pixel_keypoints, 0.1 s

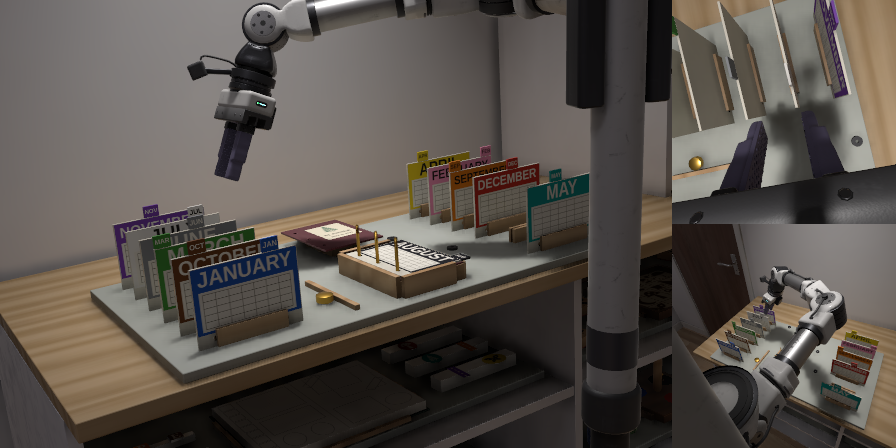R -164 -81 1271, -26 96 3, -49 -16 86, 33. Base. Camera 418, -8 -96 -26

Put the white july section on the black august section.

R400327504389444508375437507 B500500500
